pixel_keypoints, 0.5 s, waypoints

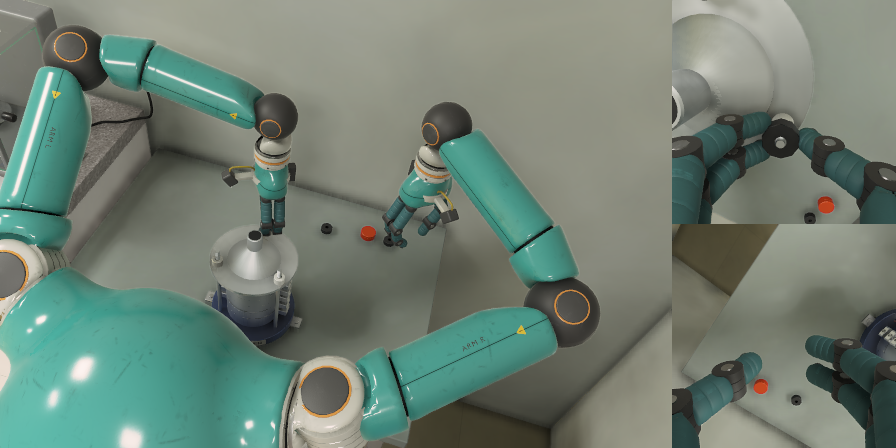R 133 15 1003, -12 66 74, -89 25 -37, 31, tips 0 -25 145, 12 23 146, -12 24 147. L -127 -6 1061, -13 69 71, -24 -72 65, 17, tips 0 17 145, 12 -17 146, -12 -16 147. Base. Camera 999, 12 -66 -74

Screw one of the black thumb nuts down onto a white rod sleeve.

R590438500585506499563516501t500500500i500500500m500501500 L436422500437491494427497506t500488495i500509497m500510496 B500500500
